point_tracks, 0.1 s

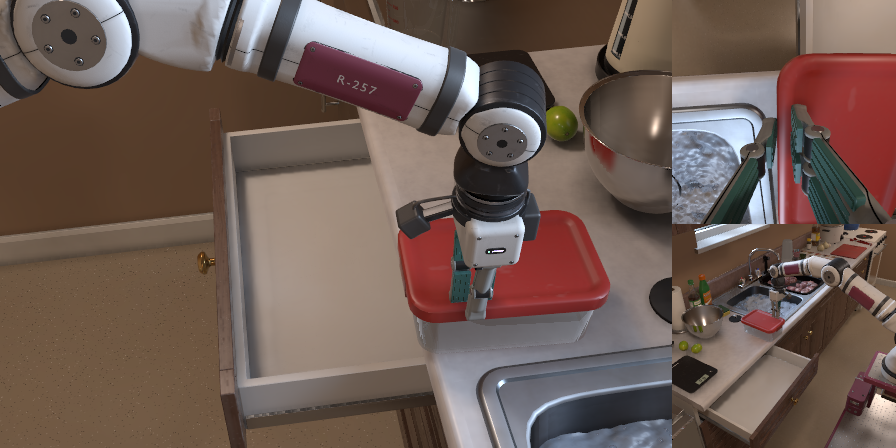R 145 77 894, 2 69 72, -8 -72 69, 13. Camera 1667, -4 -75 -67
0: (485.4, 217.1, 0.807)
1: (476.1, 308.7, 0.883)
2: (470.1, 284.5, 0.905)

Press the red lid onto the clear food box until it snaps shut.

0: (484.8, 216.7, 0.807)
1: (477.3, 313.3, 0.878)
2: (468.8, 278.8, 0.910)
